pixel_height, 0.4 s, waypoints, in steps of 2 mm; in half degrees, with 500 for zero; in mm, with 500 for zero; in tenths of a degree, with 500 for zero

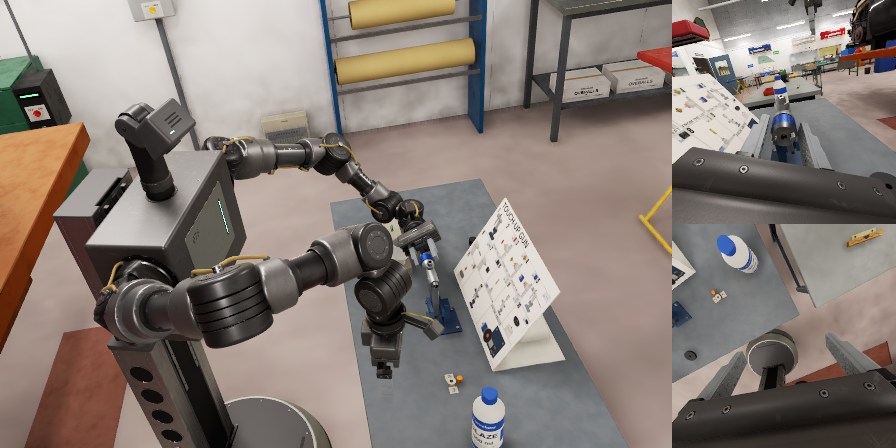R -6 892 714, 0 100 0, -17 0 -99, 110. L 113 1088 1225, 10 0 -99, -91 40 -9, 40. Base. Camera 1967, -7 61 79, 99 12 0

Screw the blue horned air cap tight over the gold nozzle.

L425259439501500494484 B500500500
